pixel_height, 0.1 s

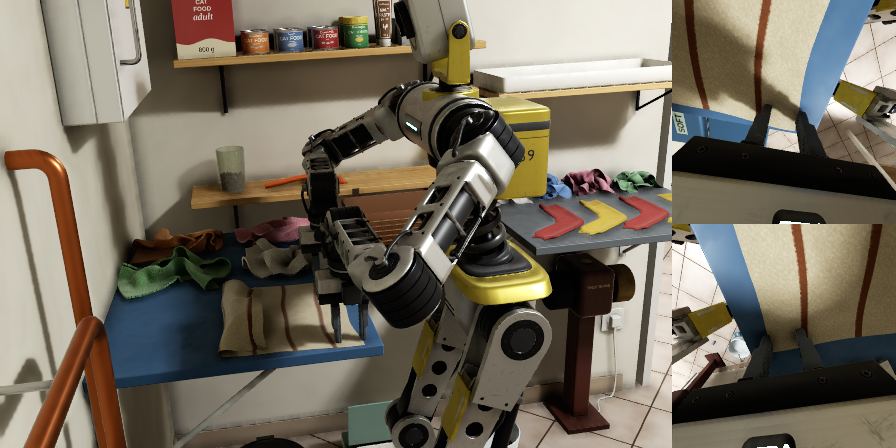R -45 575 1357, 0 100 0, -99 0 -15, 34. L -3 575 1103, 0 100 0, 99 0 15, 35. Base. Camera 588, -2 31 95, 100 5 0

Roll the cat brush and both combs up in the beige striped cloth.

R327279012500500500497 L349333012500500500496 B500500500
